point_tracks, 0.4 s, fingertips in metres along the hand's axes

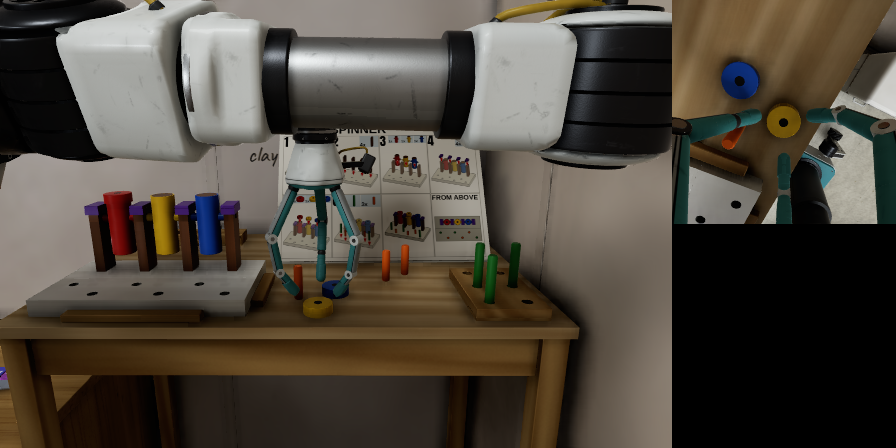R -27 86 652, 1 97 24, -9 24 -97, 57, tips 0 -35 200, 30 17 200, -30 17 200. Camera 287, -1 -97 -24
0: (315.2, 201.4, 0.624)
1: (320.0, 272.9, 0.690)
2: (313.2, 292.3, 0.615)
3 thumb: (0.000, -0.035, 0.200)
4 index: (0.030, 0.017, 0.200)
5 middle: (-0.030, 0.017, 0.200)

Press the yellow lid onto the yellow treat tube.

0: (315.2, 206.7, 0.626)
1: (319.9, 277.4, 0.692)
2: (313.0, 297.5, 0.617)
4 index: (0.030, 0.018, 0.200)
5 middle: (-0.030, 0.018, 0.200)
